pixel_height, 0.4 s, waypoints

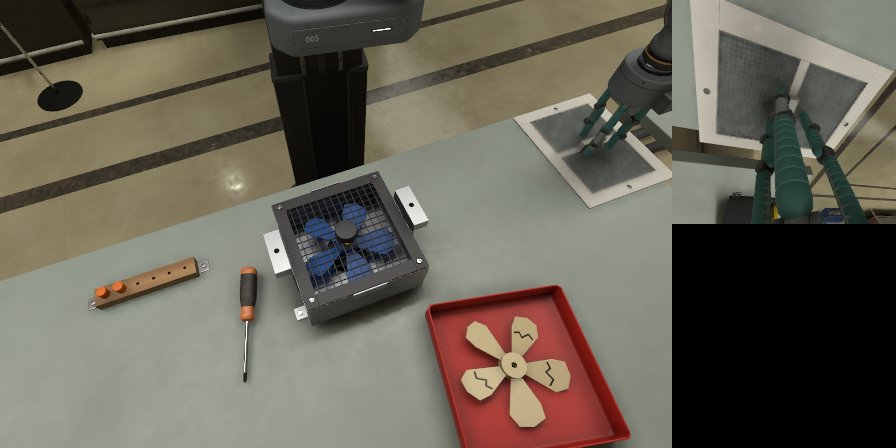R 552 664 586, 0 100 0, -99 0 17, 50. Base. Camera 687, -4 86 50, 100 4 0

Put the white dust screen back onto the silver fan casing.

R594140022500500500462
